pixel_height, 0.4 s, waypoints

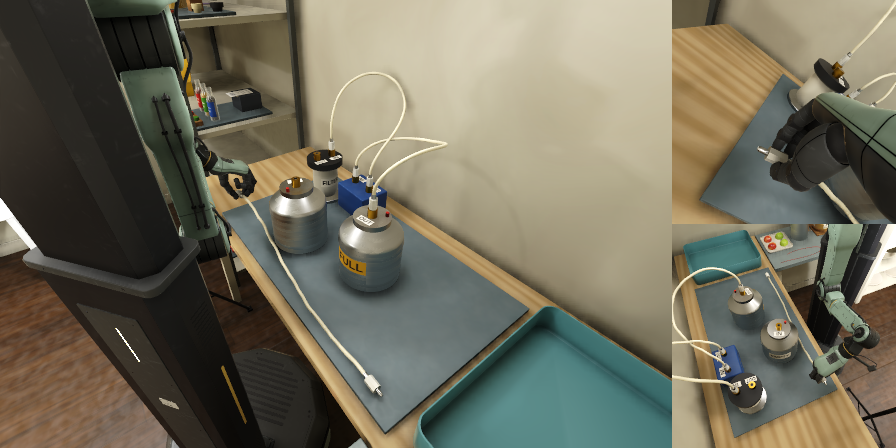R -343 607 978, 6 100 5, 83 -8 56, 16, tips 19 38 149, 31 73 150, 8 73 150, -13 50 71. Base. Camera 712, -1 61 79, 100 2 0

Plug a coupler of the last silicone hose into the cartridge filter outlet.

R248169165488482472485t502514495i498492497m499494497r500501497 B500500500
